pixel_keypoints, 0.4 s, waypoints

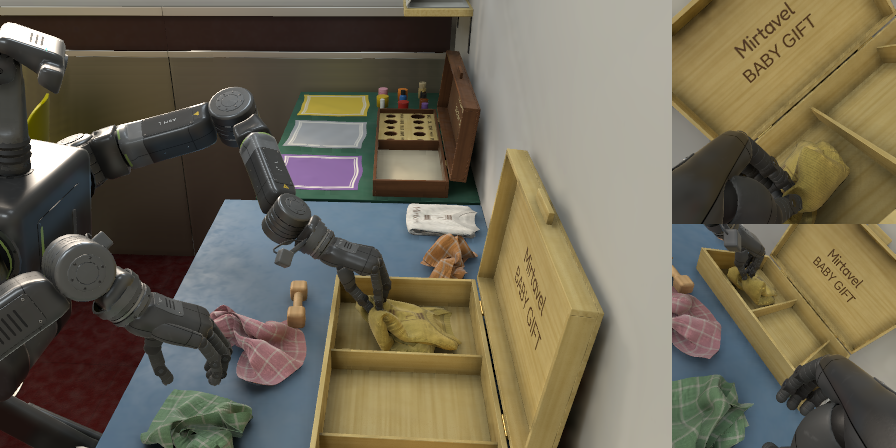R -200 199 888, 1 88 47, 95 -16 27, 42, tips 15 18 124, 21 75 125, 4 75 125, -12 76 121, -28 78 109. L 69 146 1190, 34 86 37, -91 20 36, 0, tips 19 -40 124, 19 -56 127, 3 -49 125, -13 -47 121, -27 -49 109. Base. Camera 1561, -1 -88 -47

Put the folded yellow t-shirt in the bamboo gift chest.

R342607500330724500376709500t500500500i500500500m500500500r500500500l500500500 L516549505523632510534633510t499468483i500523490m501508495r500500500l500500500 B500500500
